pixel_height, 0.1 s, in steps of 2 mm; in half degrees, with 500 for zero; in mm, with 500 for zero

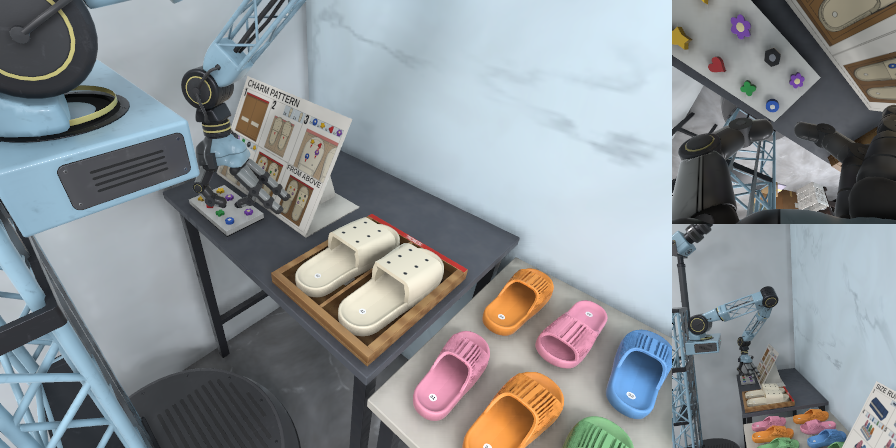R -244 547 788, 6 99 -13, 99 -7 -12, 26, tips 0 -26 158, 30 125 157, 0 23 160, -30 121 160. Camera 1399, 1 61 80, 100 -1 0

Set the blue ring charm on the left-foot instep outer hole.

R228211415500499498501t500500499i500500500m500500500r500503497
